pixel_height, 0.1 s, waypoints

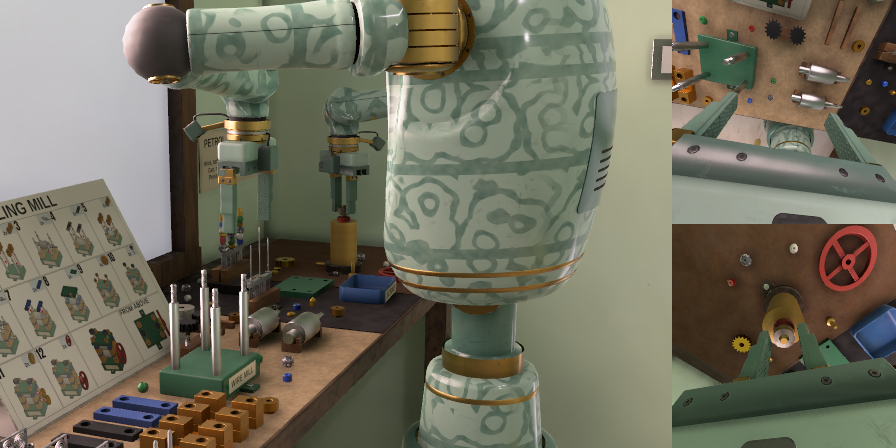R 19 352 2041, 1 100 0, 66 -1 -75, 34. L -134 270 1459, -1 100 0, 35 1 93, 110. Base. Camera 491, 0 19 98, 100 -1 0

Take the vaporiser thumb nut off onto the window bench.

R343206138501579500500 L246218220500500499500 B500500500
